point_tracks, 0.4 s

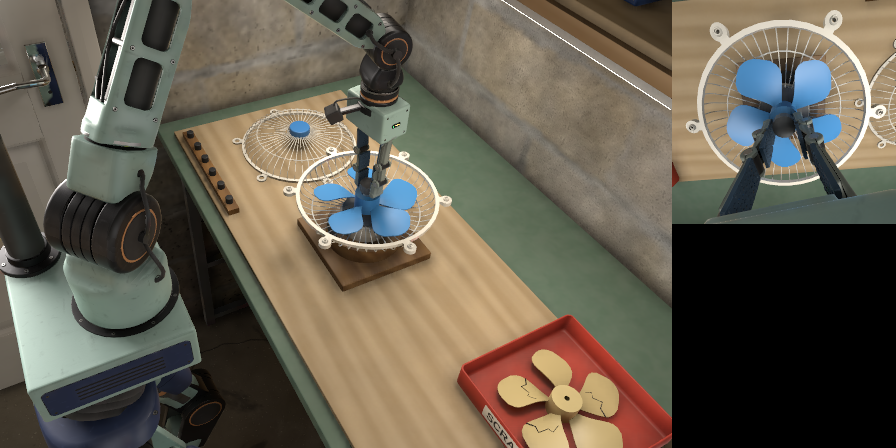R 62 -81 1135, -5 71 70, -62 -58 54, 30. Base. Camera 913, 5 -71 -70
0: (374.4, 126.2, 1.051)
1: (377.1, 186.6, 1.122)
2: (359.8, 172.3, 1.149)
base: (0.000, 0.000, 0.000)

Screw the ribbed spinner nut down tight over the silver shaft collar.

0: (374.3, 126.5, 1.051)
1: (371.9, 182.5, 1.130)
2: (364.8, 176.8, 1.141)
